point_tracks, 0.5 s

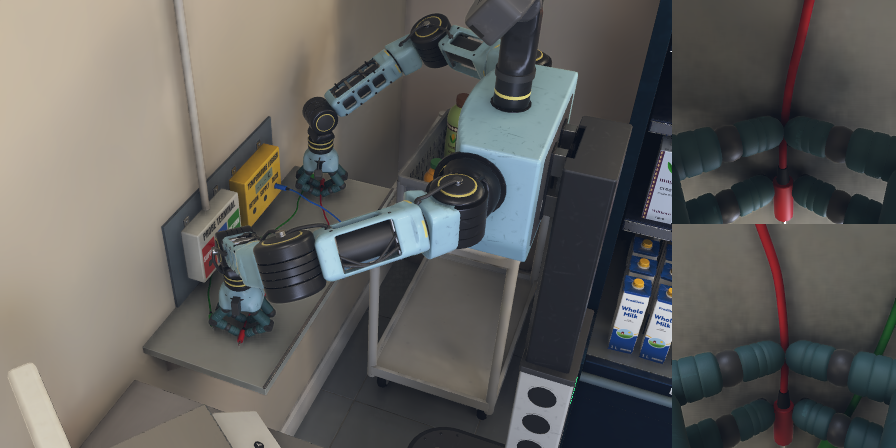R -35 -73 1968, 0 78 62, -100 -3 4, 0, tips 19 -7 109, 19 9 109, -19 12 109, -19 -13 109. L -181 213 1606, 0 78 62, 99 9 -11, 0, tips 19 8 109, 19 -8 109, -19 -13 109, -19 12 109. Camera 1152, -1 -79 -62
0: (319.8, 151.7, 1.893)
1: (324.6, 193.1, 1.967)
2: (316.4, 192.9, 1.968)
3: (0.019, -0.007, 0.109)
4: (0.019, 0.009, 0.109)
5: (-0.019, 0.012, 0.109)
6: (-0.019, -0.013, 0.109)
10: (239.6, 285.7, 1.531)
11: (249.1, 330.7, 1.604)
12: (239.3, 329.7, 1.607)
13: (0.019, 0.008, 0.109)
14: (0.019, -0.008, 0.109)
15: (-0.019, -0.013, 0.109)
16: (-0.019, 0.012, 0.109)

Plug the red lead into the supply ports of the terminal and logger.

0: (319.8, 152.2, 1.894)
1: (324.7, 193.6, 1.968)
2: (316.5, 193.4, 1.969)
3: (0.019, 0.003, 0.102)
4: (0.019, -0.006, 0.099)
5: (-0.019, -0.002, 0.099)
6: (-0.019, 0.001, 0.099)
10: (239.4, 286.3, 1.532)
11: (249.1, 331.1, 1.605)
12: (239.3, 330.1, 1.608)
13: (0.019, -0.004, 0.100)
14: (0.019, 0.008, 0.095)
15: (-0.019, 0.003, 0.097)
16: (-0.019, -0.004, 0.097)
